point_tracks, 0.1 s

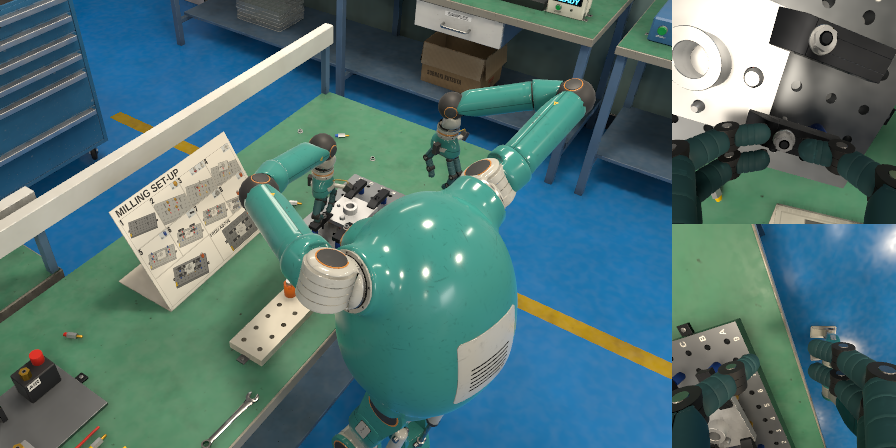R 292 -130 1888, -3 74 67, 65 52 -55, 42, tips 0 -30 146, 12 28 146, -12 29 147. L -37 -24 1895, -1 75 66, -32 62 -71, 21, tips 0 20 129, 12 -18 131, -12 -18 130. Base. Camera 1311, 1 -75 -66
0: (444.9, 141.7, 1.808)
1: (430.8, 171.6, 1.905)
2: (446.9, 182.2, 1.871)
3: (0.000, -0.030, 0.146)
4: (0.012, 0.028, 0.146)
5: (-0.012, 0.029, 0.147)
10: (321.8, 181.0, 1.815)
11: (319.5, 219.2, 1.880)
12: (324.4, 210.2, 1.909)
13: (0.000, 0.020, 0.129)
14: (0.012, -0.018, 0.131)
15: (-0.012, -0.018, 0.130)
base: (0.000, 0.000, 0.000)

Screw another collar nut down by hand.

0: (444.9, 141.7, 1.808)
1: (430.8, 171.6, 1.905)
2: (446.9, 182.3, 1.871)
4: (0.012, 0.029, 0.146)
10: (321.5, 180.0, 1.814)
11: (321.2, 218.4, 1.878)
12: (322.5, 208.7, 1.909)
14: (0.012, -0.019, 0.131)
15: (-0.012, -0.019, 0.130)
